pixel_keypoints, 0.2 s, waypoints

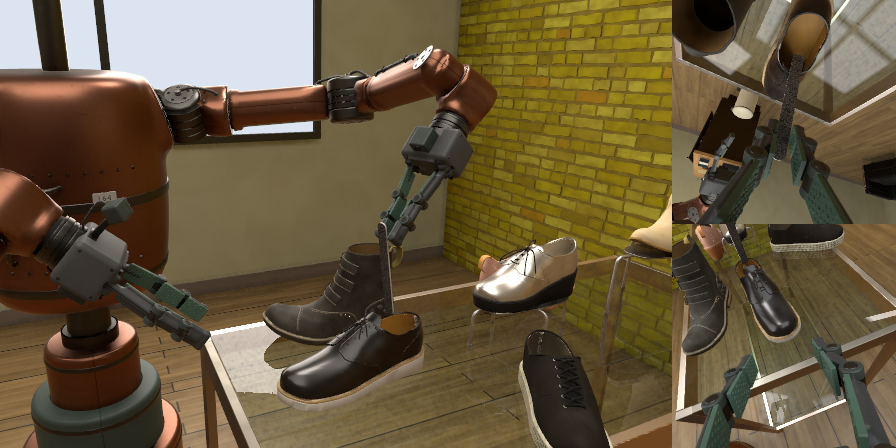R -197 132 719, 73 57 38, 27 28 -92, 69. L 89 9 828, -50 84 -20, 64 20 -74, 16. Camera 1371, 1 -96 -28

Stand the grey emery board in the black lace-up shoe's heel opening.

R279573500 L589421503559517510550513496
